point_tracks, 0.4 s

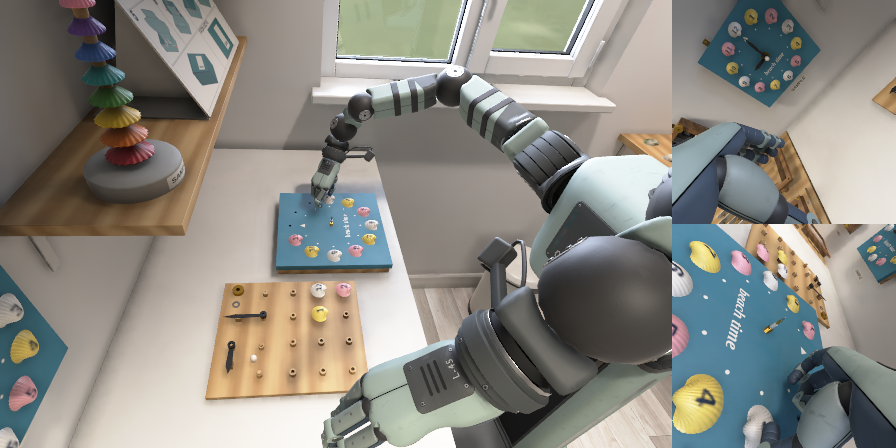R -29 -60 1001, -8 73 68, -47 57 -67, 27, tips 11 13 90, 13 68 91, 5 36 62, -8 34 55. L 46 171 320, -7 74 67, 98 -8 19, 81, tips 13 10 103, 18 -89 104, 3 -89 105, -11 -90 102. Base. Camera 672, 7 -74 -67
0: (327.4, 164.0, 0.919)
1: (328.6, 196.4, 1.017)
2: (320.1, 205.8, 0.985)
3: (0.011, 0.013, 0.090)
4: (0.013, 0.068, 0.091)
5: (0.005, 0.036, 0.062)
6: (-0.008, 0.034, 0.055)
10: (418.7, 350.2, 0.239)
11: (442.1, 410.1, 0.329)
12: (331.4, 430.9, 0.311)
13: (0.013, 0.010, 0.103)
14: (0.018, -0.089, 0.104)
15: (0.003, -0.089, 0.105)
16: (-0.011, -0.090, 0.102)
base: (0.000, 0.000, 0.000)

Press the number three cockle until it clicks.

0: (325.9, 161.2, 0.916)
1: (328.1, 194.4, 1.013)
2: (318.9, 204.2, 0.979)
3: (0.016, 0.008, 0.091)
4: (0.013, 0.069, 0.091)
10: (409.8, 346.8, 0.242)
11: (436.0, 407.4, 0.331)
12: (325.6, 428.1, 0.313)
base: (0.000, 0.000, 0.001)
